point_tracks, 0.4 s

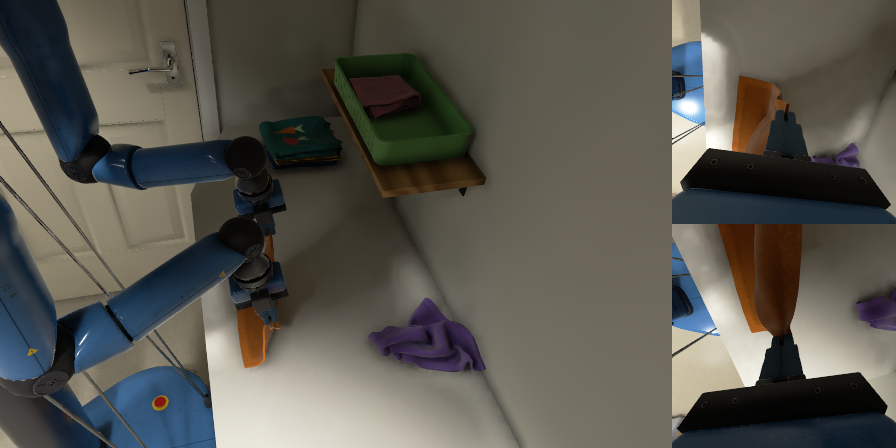R -128 176 978, 11 67 73, 96 -27 10, 4. L -146 8 1089, 7 57 82, 96 -26 10, 3. Base. Camera 1759, 7 -71 -70
0: (254.5, 276.9, 0.890)
1: (262.5, 315.6, 0.977)
2: (274.6, 312.1, 0.979)
10: (256.3, 192.1, 0.991)
11: (272.5, 225.3, 1.090)
12: (262.2, 228.0, 1.088)
base: (0.000, 0.000, 0.000)

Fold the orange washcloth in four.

0: (269.9, 281.8, 0.912)
1: (276.5, 319.4, 0.998)
2: (286.3, 316.6, 1.001)
10: (274.5, 200.0, 1.019)
11: (287.2, 232.3, 1.118)
12: (278.3, 234.6, 1.116)
